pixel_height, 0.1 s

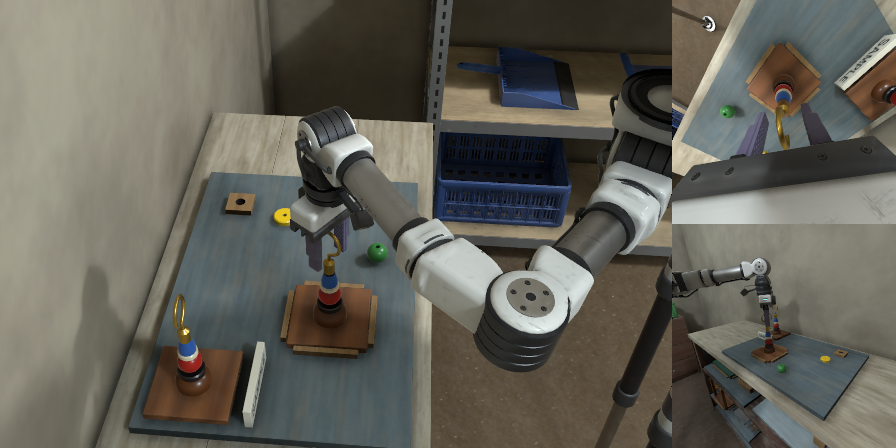R -19 865 861, -1 100 1, -67 0 -74, 46. Base. Camera 1045, -1 68 73, 100 1 0

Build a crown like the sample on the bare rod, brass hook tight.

R327251179500500500513 B500500500
